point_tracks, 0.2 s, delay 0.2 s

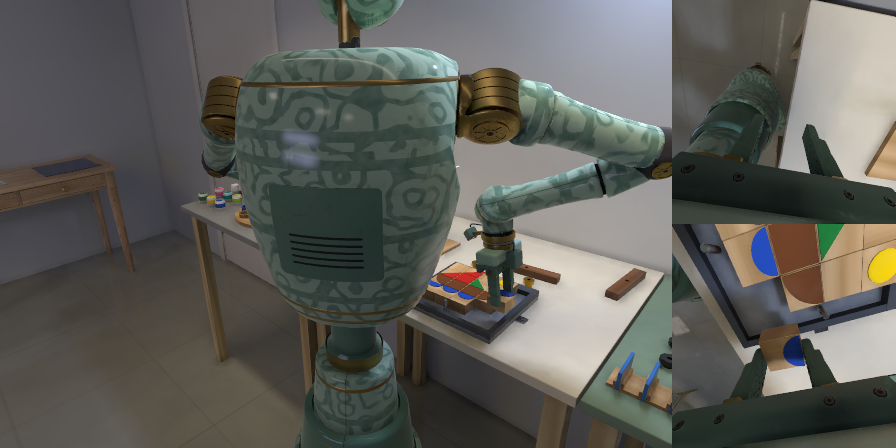R 371 161 994, 16 95 25, 76 -28 59, 43. L -16 85 1217, 4 92 39, 77 -28 58, 49. Base. Camera 628, -4 -92 -38
0: (497.8, 244.6, 0.963)
1: (493.4, 300.6, 0.975)
2: (508.5, 290.0, 1.012)
10: (327.2, 213.2, 1.169)
11: (338.8, 249.9, 1.237)
12: (319.3, 258.0, 1.197)
base: (0.000, 0.000, 0.000)

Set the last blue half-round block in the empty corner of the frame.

0: (474.5, 243.7, 0.977)
1: (470.8, 297.7, 0.995)
2: (482.9, 288.6, 1.028)
10: (327.2, 213.2, 1.170)
11: (338.8, 249.9, 1.237)
12: (319.1, 258.0, 1.197)
